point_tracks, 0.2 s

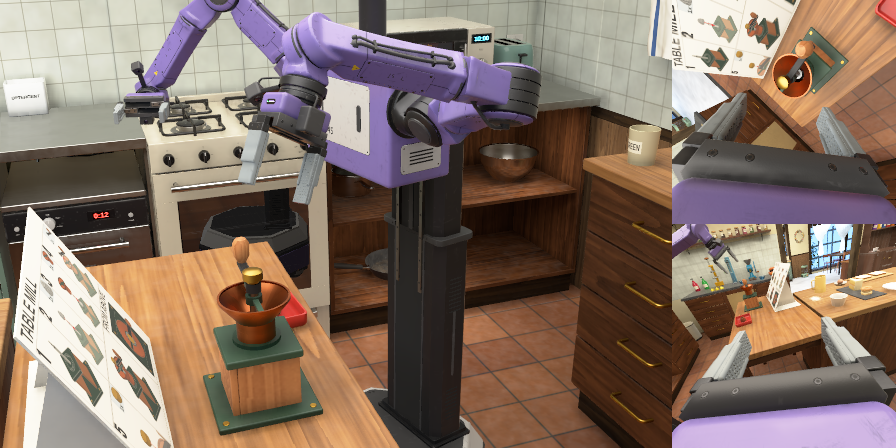R -466 -255 1799, 7 43 -90, -100 3 -7, 94. L -84 -54 1071, -25 96 -8, 68 24 69, 94. Base. Camera 650, -2 -93 -36
0: (146.0, 101.3, 1.908)
1: (162.8, 114.9, 1.803)
2: (113.9, 116.1, 1.796)
10: (297.5, 103.8, 1.081)
11: (304.2, 195.4, 1.111)
12: (244.7, 173.4, 1.032)
base: (0.000, 0.000, 0.000)

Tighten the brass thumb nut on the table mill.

0: (145.9, 101.4, 1.908)
1: (162.6, 115.0, 1.803)
2: (113.8, 116.2, 1.796)
10: (298.0, 103.0, 1.083)
11: (304.2, 194.5, 1.112)
12: (245.5, 171.9, 1.032)
